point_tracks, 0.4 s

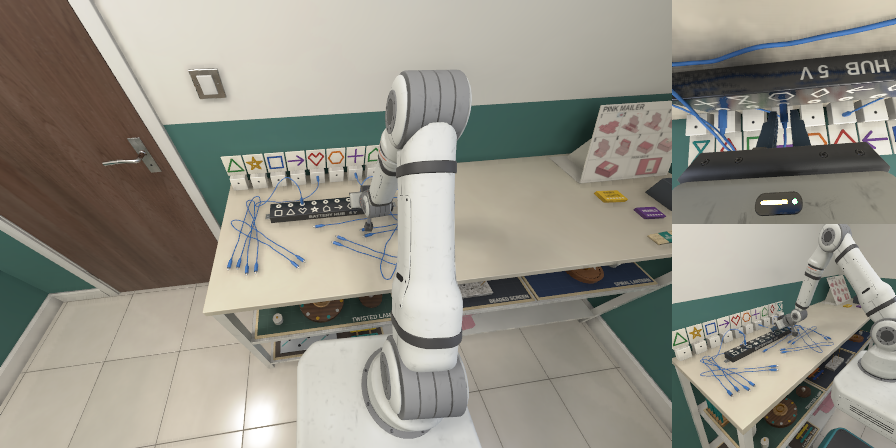R 93 -107 916, -11 -23 97, -99 10 -9, 17. Base. Camera 687, 0 -65 -76
0: (367.2, 198.8, 0.800)
1: (364.6, 194.0, 0.918)
2: (354.9, 194.9, 0.915)
base: (0.000, 0.000, 0.000)

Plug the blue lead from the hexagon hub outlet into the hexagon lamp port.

0: (367.4, 196.9, 0.787)
1: (365.9, 192.4, 0.905)
2: (354.0, 193.9, 0.902)
